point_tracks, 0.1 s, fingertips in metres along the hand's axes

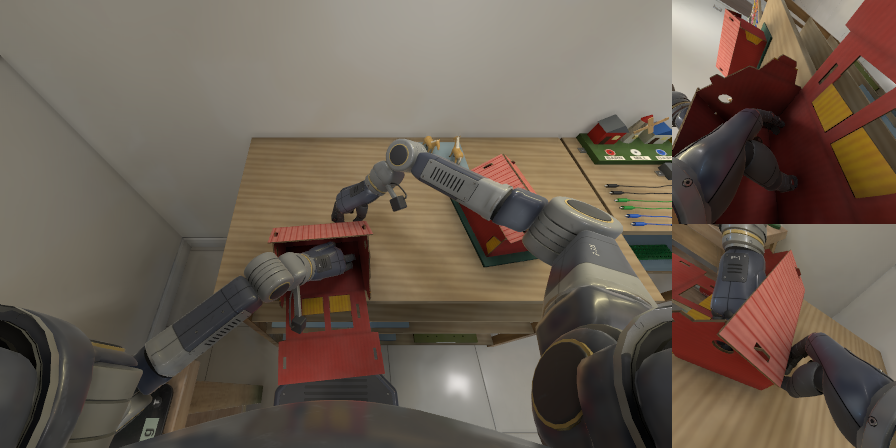R 39 7 708, 2 65 76, -100 2 0, 0, tips 14 41 124, 22 51 123, 6 61 125, -10 40 66, -21 39 60. L -20 110 690, -7 14 99, -97 23 -10, 79, tips 7 -5 124, 22 -102 124, 6 -96 125, -10 -40 64, -21 -39 59. Base. Head 0 58. Camera 1509, 0 -53 -85
0: (350.8, 192.2, 0.617)
1: (353.4, 225.5, 0.708)
2: (345.9, 225.7, 0.708)
3 thumb: (0.014, 0.041, 0.124)
4 index: (0.022, 0.051, 0.123)
5 middle: (0.006, 0.061, 0.125)
6 ring: (-0.010, 0.040, 0.066)
7 little: (-0.021, 0.039, 0.060)
10: (329.5, 266.9, 0.571)
11: (308.6, 270.4, 0.685)
12: (345.7, 260.9, 0.695)
13 thumb: (0.007, -0.005, 0.124)
14 index: (0.022, -0.102, 0.124)
15 middle: (0.006, -0.096, 0.125)
16 ring: (-0.010, -0.040, 0.064)
17 little: (-0.021, -0.039, 0.059)
base: (0.000, 0.000, 0.000)
head: (0.001, 1.012)

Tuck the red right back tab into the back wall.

0: (351.3, 193.0, 0.616)
1: (353.9, 226.5, 0.707)
2: (346.4, 226.7, 0.707)
3 thumb: (0.016, 0.043, 0.124)
4 index: (0.019, 0.037, 0.116)
10: (327.6, 268.0, 0.589)
11: (305.1, 272.2, 0.699)
12: (342.5, 262.7, 0.714)
13 thumb: (0.015, 0.001, 0.125)
14 index: (0.024, -0.095, 0.126)
head: (0.002, 1.011)
